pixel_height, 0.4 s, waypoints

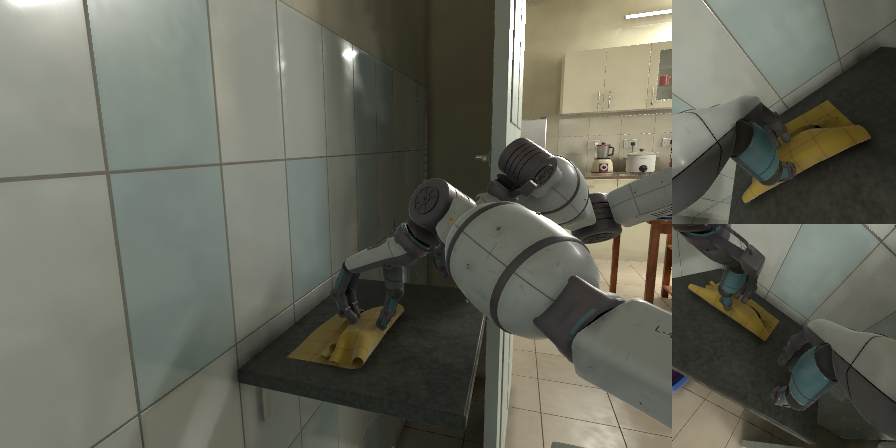R 260 263 863, -1 100 1, -93 -1 36, 41, tips 21 27 154, 33 89 155, 9 88 154. L 47 308 741, -11 99 4, 90 12 -41, 34, tips 21 -29 154, 33 -86 155, 9 -82 152. Base. Camera 356, -1 17 98, 100 4 0

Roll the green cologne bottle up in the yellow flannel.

R460269092500500500501t500500500m500500500 L358317042486500468502t500499499i500501500m500493504 B500500500
